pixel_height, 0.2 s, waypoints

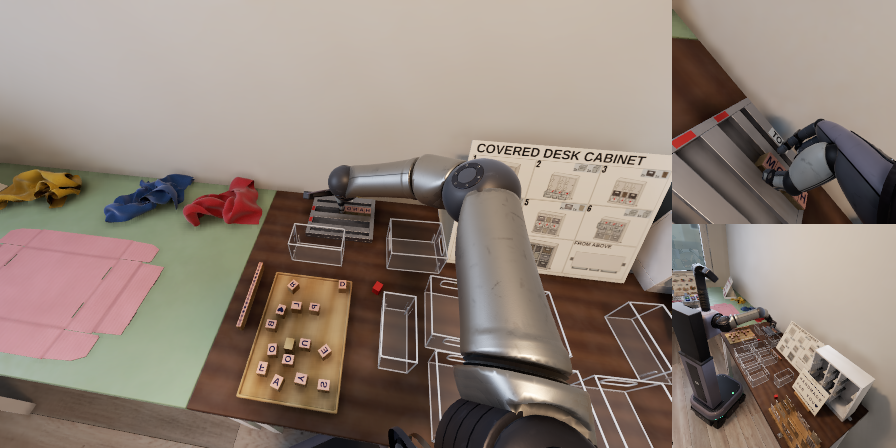R 20 567 563, 1 100 3, 14 -3 99, 16, tips 13 20 104, 12 58 105, 6 38 53, -8 35 47. Base. Head -20 49. Camera 611, 0 76 65, 100 0 0

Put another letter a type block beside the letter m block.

R341193098500501499501t500498500i500501500m500498506r500498505 B500500500 E501500
